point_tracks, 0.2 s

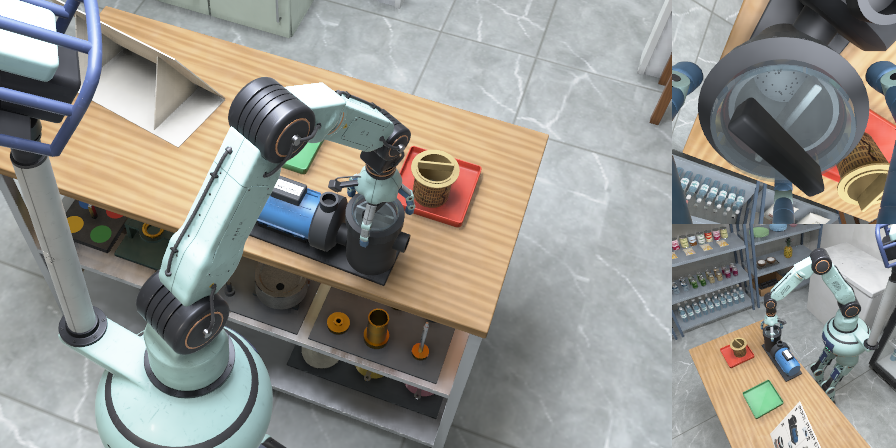R 82 -22 1790, -3 57 82, 33 -77 55, 131, tips 0 -73 147, 64 37 147, -64 36 147. Base. Camera 1625, 2 -57 -82
0: (378.4, 177.3, 1.692)
1: (363.1, 240.7, 1.749)
2: (384.9, 186.0, 1.832)
3: (0.000, -0.073, 0.147)
4: (0.064, 0.037, 0.147)
5: (-0.064, 0.036, 0.147)
base: (0.000, 0.000, 0.000)

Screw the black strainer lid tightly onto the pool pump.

0: (378.2, 177.4, 1.692)
1: (378.7, 242.5, 1.748)
2: (369.7, 184.3, 1.833)
4: (0.064, 0.036, 0.147)
5: (-0.063, 0.036, 0.147)
